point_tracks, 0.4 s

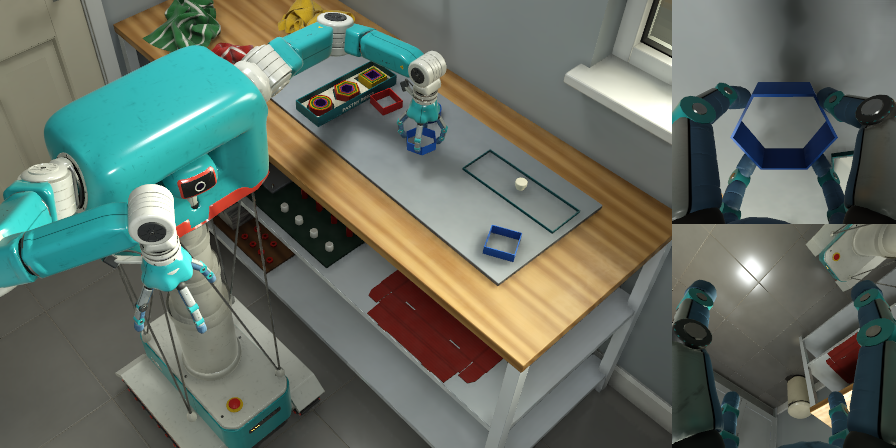R -269 128 1328, 2 67 75, 74 -51 44, 126, tips 0 -73 123, 72 0 123, 0 72 123, -72 0 123. L 219 -224 2034, 1 67 74, 26 -72 64, 73, tips 0 43 123, 43 0 123, 0 -44 123, -43 0 123. Base. Camera 1459, -2 -67 -75
0: (161.9, 254.0, 1.238)
1: (137.9, 324.3, 1.296)
2: (210.1, 276.1, 1.360)
3: (0.000, -0.073, 0.123)
4: (0.072, 0.000, 0.123)
5: (0.000, 0.072, 0.123)
6: (-0.072, 0.000, 0.123)
10: (423.5, 99.1, 1.945)
11: (423.7, 124.2, 2.064)
12: (416.6, 147.7, 2.004)
13: (0.000, 0.043, 0.123)
14: (0.043, 0.000, 0.123)
15: (0.000, -0.044, 0.123)
16: (-0.043, 0.000, 0.123)
base: (0.000, 0.000, 0.000)

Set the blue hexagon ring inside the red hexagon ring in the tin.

0: (161.8, 254.0, 1.238)
1: (137.9, 324.3, 1.296)
2: (210.0, 276.1, 1.360)
10: (397.1, 78.5, 2.000)
11: (397.4, 105.6, 2.115)
12: (392.5, 124.5, 2.064)
13: (0.000, 0.040, 0.123)
14: (0.038, 0.000, 0.123)
15: (0.000, -0.038, 0.123)
16: (-0.038, 0.000, 0.123)
